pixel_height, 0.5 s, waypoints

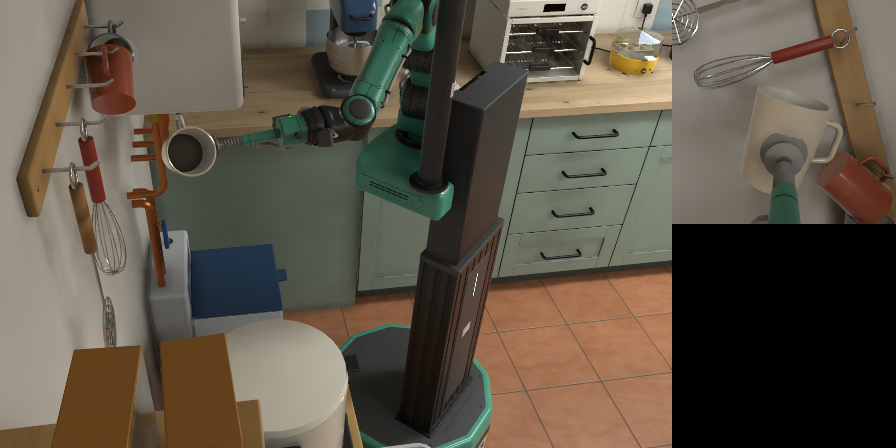R -202 633 1040, -93 3 -36, -10 -98 16, 0. Camera 1419, 2 61 80, 100 -3 0

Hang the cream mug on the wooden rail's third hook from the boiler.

R154108874501507506500
